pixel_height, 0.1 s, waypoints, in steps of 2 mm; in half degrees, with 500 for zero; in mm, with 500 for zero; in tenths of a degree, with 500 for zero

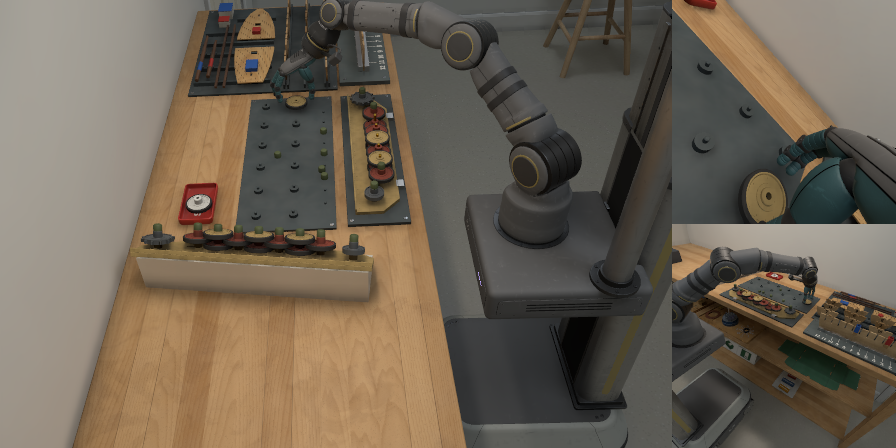R -124 817 1319, 0 100 0, -100 0 -3, 59, tips 13 3 105, 20 75 105, 6 75 105. Base. Camera 1673, -2 68 73, 100 4 0

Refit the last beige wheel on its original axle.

R295098424500500500501t500500500i500500500m500500500 B501501500
